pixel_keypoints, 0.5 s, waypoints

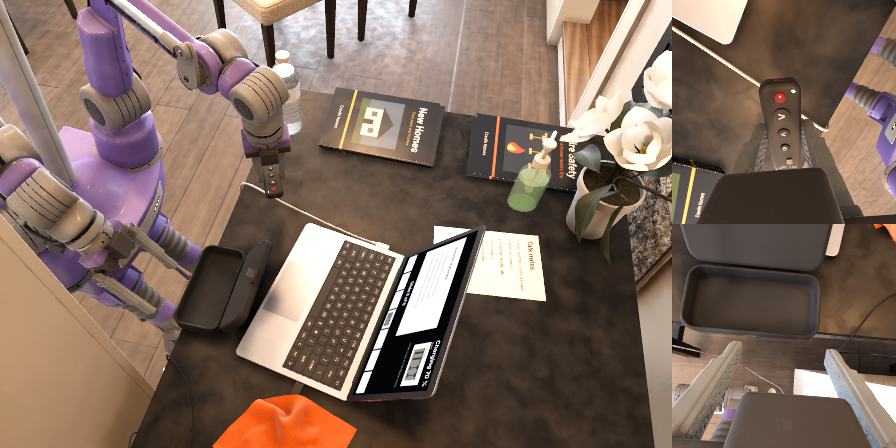R -309 106 908, 48 60 64, -23 79 -57, 80. L -127 -97 1025, -3 43 90, -98 17 -12, 32. Camera 875, 0 -58 -81

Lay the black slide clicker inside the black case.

R271531500335554500311627500 L360489372366531392389536382
